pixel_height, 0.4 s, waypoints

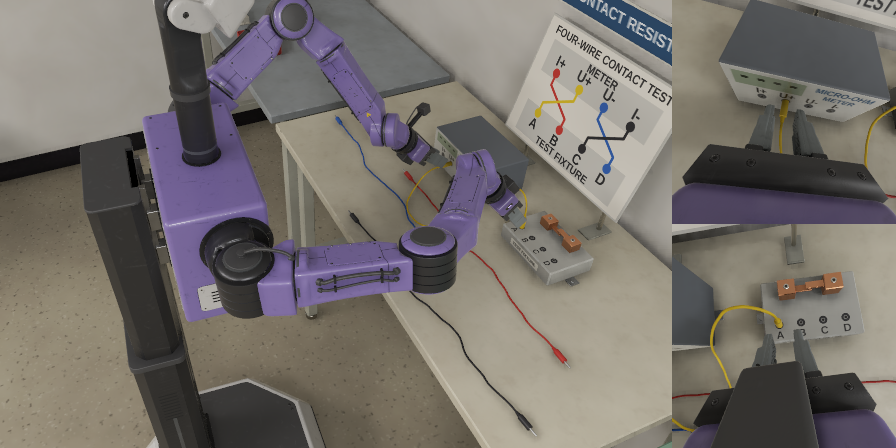R 397 966 1093, 56 79 24, 44 -4 -90, 28. L 257 990 1346, 69 64 34, 44 0 -90, 28. Base. Camera 1060, 0 67 74, 100 0 0

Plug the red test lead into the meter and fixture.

R518228115465473515500 L431154085500466500503 B500500500
